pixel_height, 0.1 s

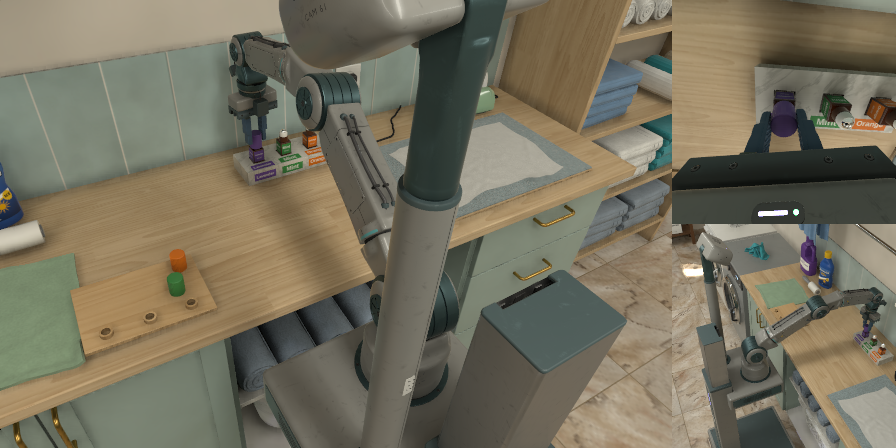R -177 671 1132, 0 100 -1, 77 0 64, 30. Base. Camera 778, 3 64 77, 100 -4 0

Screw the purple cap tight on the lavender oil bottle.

R255135107501561500471 B500500500
